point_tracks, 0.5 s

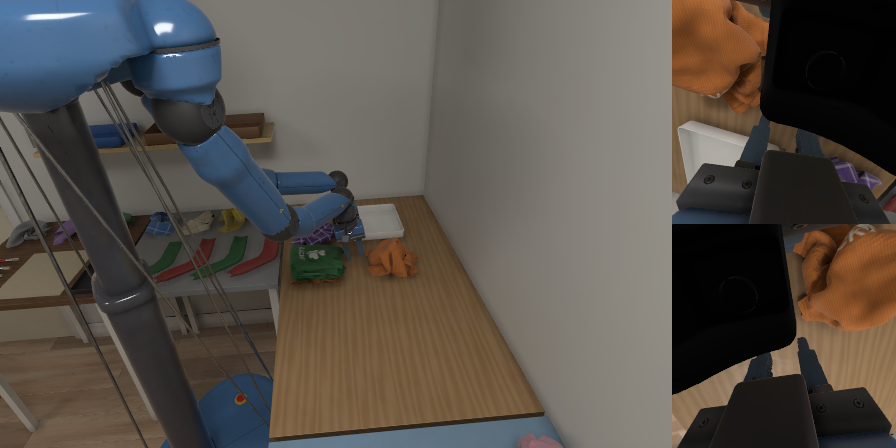R 64 102 1334, 21 80 56, 97 -24 -3, 35. L 51 43 1432, 22 83 51, -97 23 3, 35. Camera 895, -5 -85 -53
0: (347.0, 224.8, 1.267)
1: (346.0, 254.8, 1.335)
2: (361.7, 251.0, 1.333)
10: (342.3, 206.8, 1.370)
11: (341.7, 236.5, 1.432)
12: (356.3, 232.9, 1.431)

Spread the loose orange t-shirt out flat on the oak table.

0: (347.7, 221.4, 1.259)
1: (346.7, 251.8, 1.327)
2: (362.4, 248.0, 1.325)
10: (342.8, 203.3, 1.365)
11: (342.2, 233.3, 1.427)
12: (356.9, 229.8, 1.425)
